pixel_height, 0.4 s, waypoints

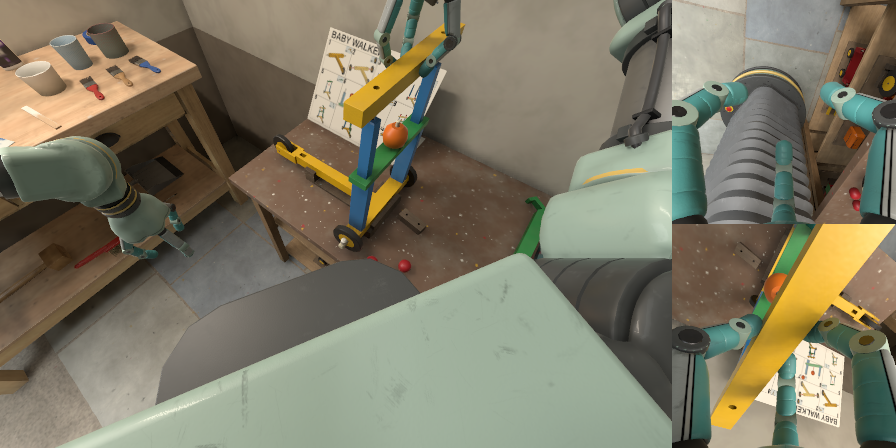R 116 213 431, 0 100 -1, -79 1 62, 34, tips 0 -30 146, 18 14 144, -18 14 145. L -359 500 248, 0 100 0, -3 0 100, 70, tips 0 43 147, 37 -21 146, -36 -21 147. Base. Camera 648, 0 86 51, 100 0 0

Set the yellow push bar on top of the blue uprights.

R404074414500500500485t500510497i496495498m504495498 L172243148500500500501t500500500i500500500m500500500 B500500500
